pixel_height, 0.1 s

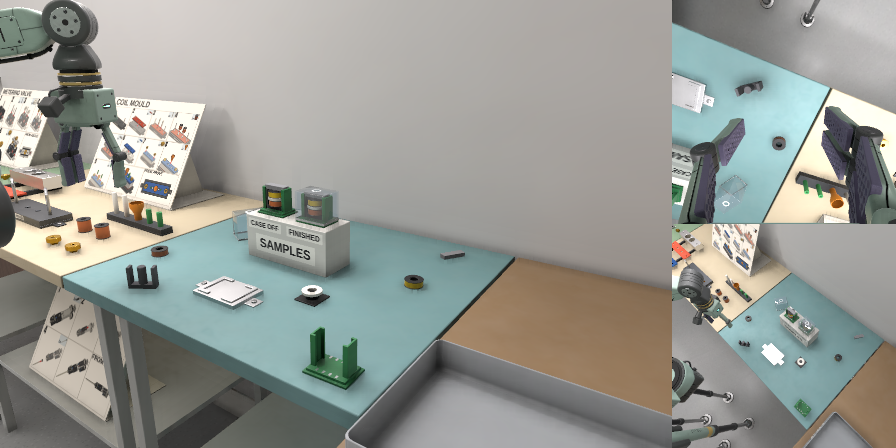R -412 202 845, 0 100 0, -97 0 25, 80. Base. Camera 397, 0 32 95, 100 0 0

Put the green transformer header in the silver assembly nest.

R106181190500481500500
